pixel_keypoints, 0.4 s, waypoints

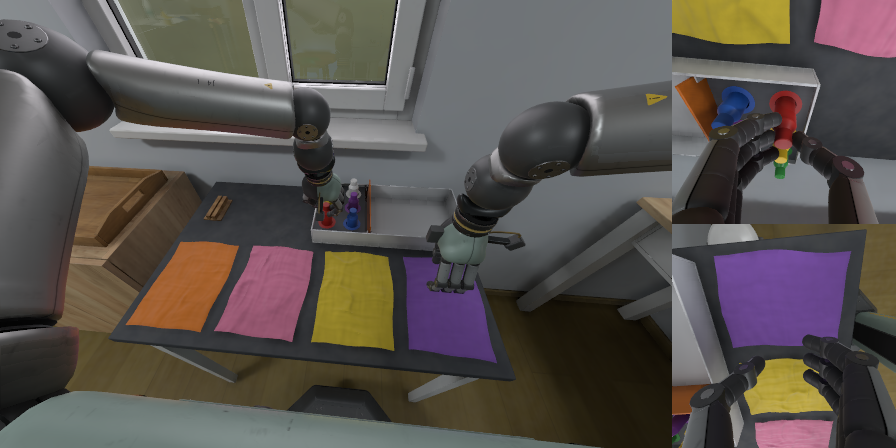R 219 98 488, 0 67 74, -9 74 -67, 43, tips 0 -31 145, 23 29 147, 0 30 147, -23 29 147. L -28 -51 648, 6 38 93, -100 -5 8, 16, tips 0 17 145, 23 -12 145, 0 -17 146, -23 -12 145. Base. Head 5 48. Camera 570, 0 -67 -75

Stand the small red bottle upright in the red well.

R626514500600547504606591495t500500500i500500500m500500500r500500500 L484441514486475511493476512t500495498i500499500m500508497r500499500 B500500500
